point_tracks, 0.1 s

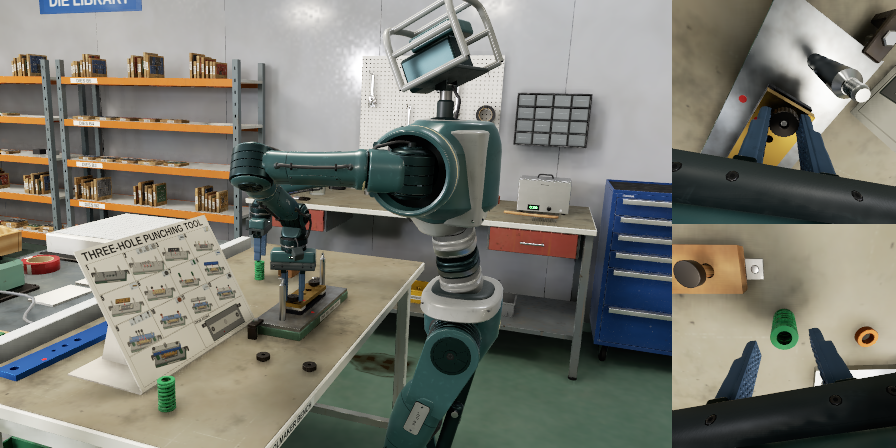R -239 95 1814, -6 98 21, -13 21 -97, 52. L -109 182 1465, -2 98 21, -100 -3 3, 28. Base. Camera 561, 2 -98 -21
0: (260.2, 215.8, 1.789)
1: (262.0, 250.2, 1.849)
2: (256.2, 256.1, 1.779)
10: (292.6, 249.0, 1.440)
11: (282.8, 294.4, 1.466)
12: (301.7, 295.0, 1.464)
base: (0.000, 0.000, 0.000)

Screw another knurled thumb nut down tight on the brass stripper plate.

0: (260.2, 215.9, 1.789)
1: (262.0, 250.2, 1.849)
2: (256.2, 256.1, 1.779)
10: (292.6, 248.9, 1.440)
11: (280.8, 295.0, 1.460)
12: (303.6, 294.2, 1.470)
